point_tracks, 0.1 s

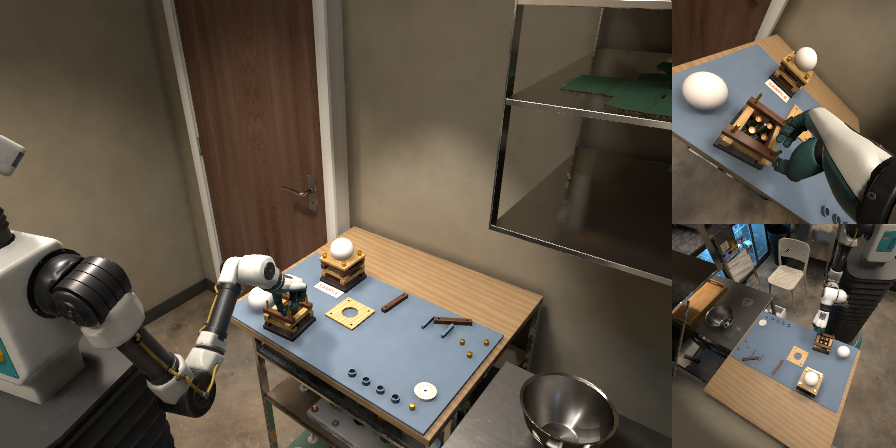R -131 232 1387, 6 87 49, 57 -43 70, 22, tips 14 28 125, 24 65 125, 7 65 126, -10 43 56, -22 41 51. Base. Camera 983, -5 -87 -48
0: (283.0, 271.3, 1.328)
1: (282.9, 311.2, 1.372)
2: (292.4, 302.9, 1.402)
3: (0.014, 0.028, 0.125)
4: (0.024, 0.065, 0.125)
5: (0.007, 0.065, 0.126)
6: (-0.010, 0.043, 0.056)
7: (-0.022, 0.041, 0.051)
base: (0.000, 0.000, 0.000)

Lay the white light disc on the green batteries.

0: (290.1, 264.5, 1.302)
1: (286.2, 307.5, 1.339)
2: (302.7, 295.1, 1.382)
3: (0.014, 0.011, 0.125)
4: (0.024, 0.082, 0.126)
5: (0.007, 0.082, 0.126)
6: (-0.010, 0.041, 0.062)
7: (-0.021, 0.039, 0.057)
